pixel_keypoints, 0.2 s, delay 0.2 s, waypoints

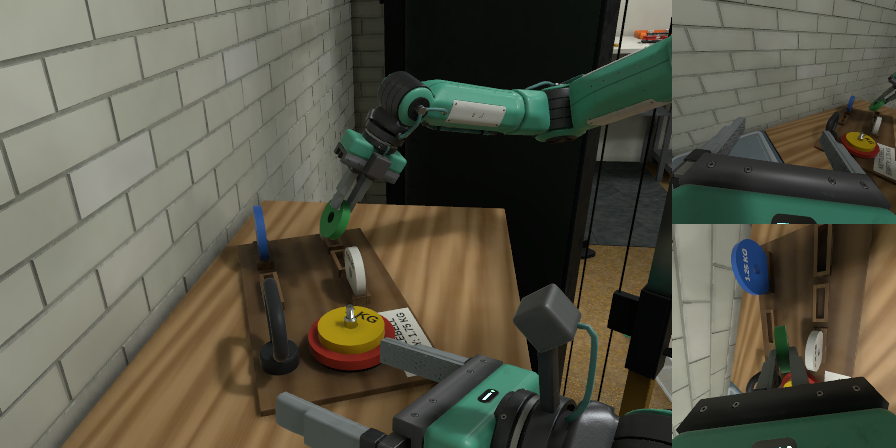R 13 -36 977, -48 81 35, 83 29 48, 16. L 10 115 409, -77 -13 62, 63 -15 76, 110. Base. Camera 558, -5 -91 -42

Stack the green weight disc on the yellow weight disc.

R562408466510484441517493435 L670821499561689499452786498 B500500500
